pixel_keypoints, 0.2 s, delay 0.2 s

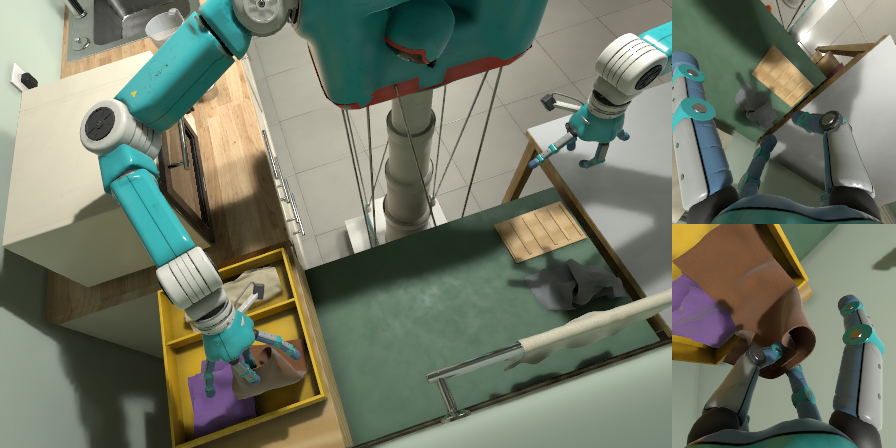R -138 249 672, 31 81 49, 23 44 -87, 0, tips 0 -7 125, 76 0 121, 0 6 128, -76 0 122. L 480 -139 798, 15 49 86, -26 -82 51, 28, tips 0 21 123, 96 0 109, 0 -21 123, -93 0 111. Base. Camera 1773, -14 -46 -88

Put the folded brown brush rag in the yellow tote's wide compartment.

R391670511422735509423748509t500523484i500500500m500464475r500500500 L765328500731379502747409498t500500500i500500500m500500500r498500498 B500500500
